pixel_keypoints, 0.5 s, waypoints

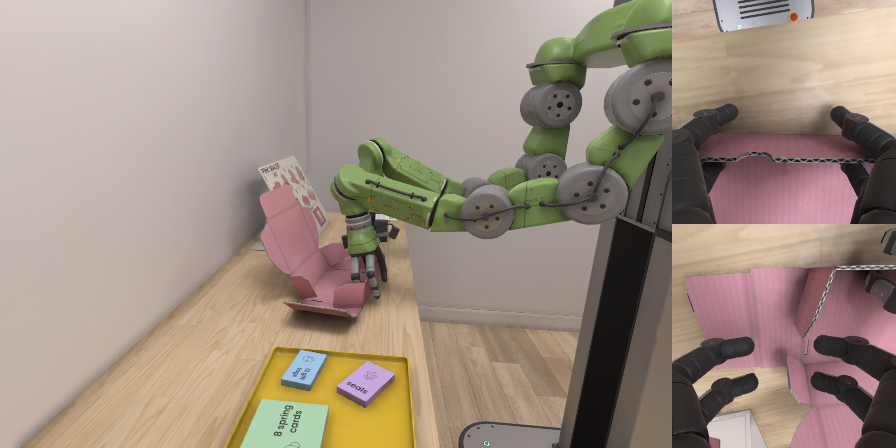R 64 53 1120, -16 97 19, -26 14 -96, 47, tips 18 -31 131, 18 32 130, -18 31 131, -18 -31 130. L 91 150 962, 23 96 19, -29 25 -92, 83, tips 19 50 146, 18 -50 146, -18 -50 146, -18 50 146. Base. Camera 418, 1 -96 -26

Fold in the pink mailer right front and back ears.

R521464469518521478513531486t500501499i500499500m500500500r500501500 L525531504532615498542587505t499501501i500500500m500496502r500497502 B500500500
